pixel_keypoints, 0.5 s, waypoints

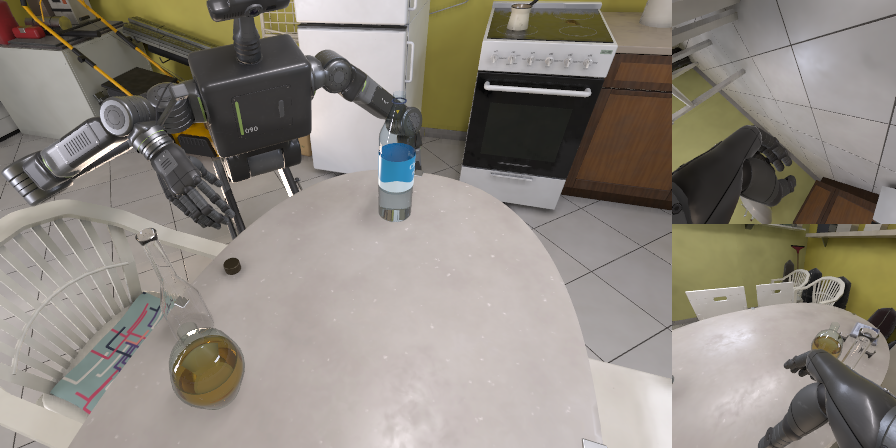R -226 -52 773, 54 48 69, 36 60 -71, 96, tips 15 -12 123, 21 104 125, 4 106 125, -13 106 121, -27 102 103. L 494 -17 1523, 87 -16 47, -32 -90 30, 13, tips 15 -33 124, 21 -61 125, 4 -61 125, -13 -61 121, -28 -63 109. Camera 1376, -7 -76 -65

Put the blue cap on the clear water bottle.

R336406502382437499391482504t500500500i500501499m500500500r500500500l499502499 L602500500623485501627501499t500500500i501499499m500500500r500501500l500500500
